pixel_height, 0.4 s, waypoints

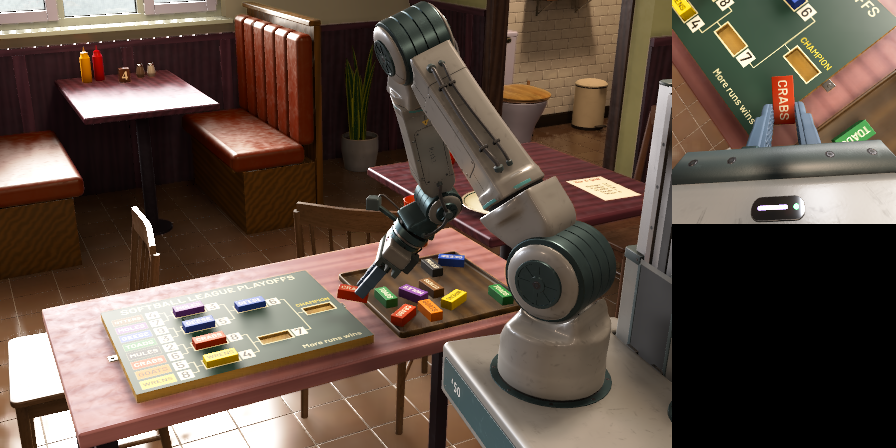R 45 663 1355, -59 80 8, 14 1 99, 24. Base. Camera 748, 0 37 93, 100 1 0

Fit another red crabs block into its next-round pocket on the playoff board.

R315302069501449491476 B500500500
